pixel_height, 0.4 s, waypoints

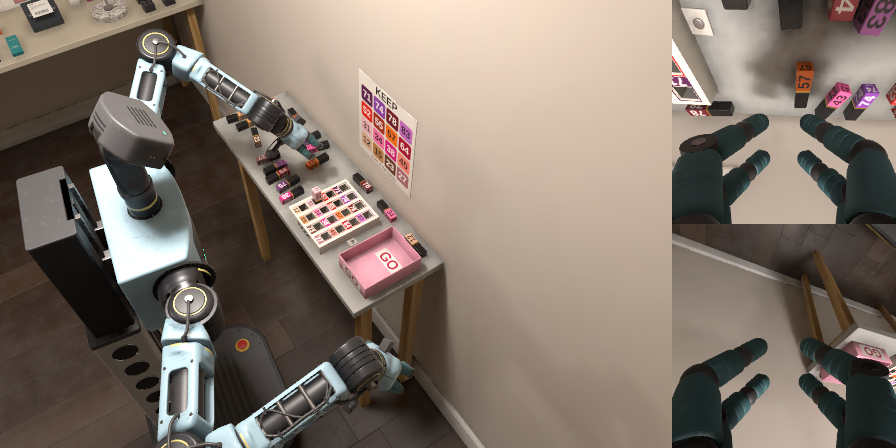R 60 1042 472, 28 88 37, -80 0 60, 27, tips 19 -22 131, 19 21 131, -19 21 131, -19 -21 131. L -114 1120 1176, 46 83 33, -58 0 81, 25, tips 19 21 131, 19 -21 131, -19 -21 131, -19 21 131. Base. Camera 1228, -3 78 62, 100 4 0

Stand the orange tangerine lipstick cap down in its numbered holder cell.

R387366186500500500501t500500500i500500500m500500500r500500500 L310149065503498497499t500499500i500500500m500500500r500500500 B500500500
